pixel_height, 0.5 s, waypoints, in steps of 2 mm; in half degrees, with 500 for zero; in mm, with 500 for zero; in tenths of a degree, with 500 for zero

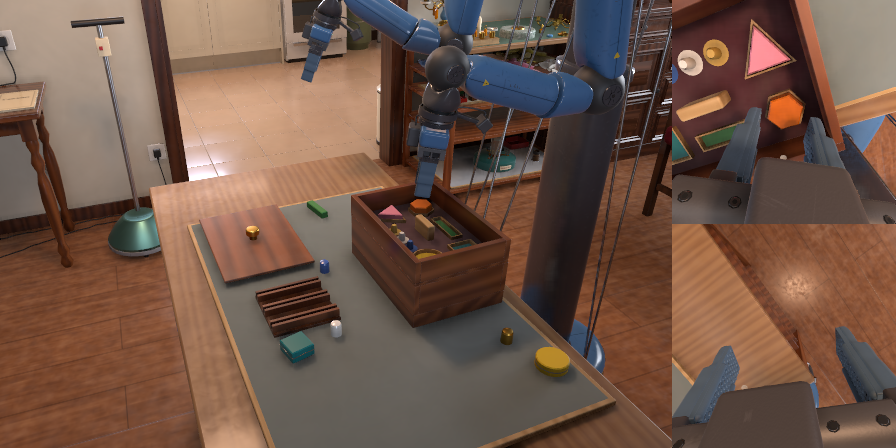R -76 414 1538, -33 94 3, 9 0 100, 94. L 156 493 1012, -13 99 1, 14 0 99, 43. Base. Camera 1436, -1 50 87, 100 2 0

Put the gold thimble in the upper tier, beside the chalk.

L432189486500471504488 B500500500
